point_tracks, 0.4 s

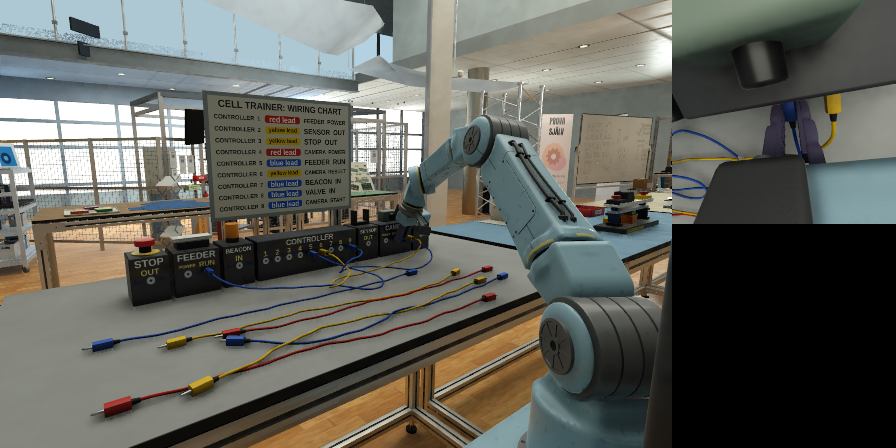R 193 40 1146, -23 84 49, 83 -10 56, 13. Base. Camera 293, -1 -99 -17
0: (412.3, 201.9, 1.087)
1: (395.1, 237.0, 1.137)
2: (403.0, 235.8, 1.155)
base: (0.000, 0.000, 0.000)

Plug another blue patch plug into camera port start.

0: (411.7, 202.0, 1.090)
1: (396.2, 236.8, 1.143)
2: (401.1, 236.0, 1.154)
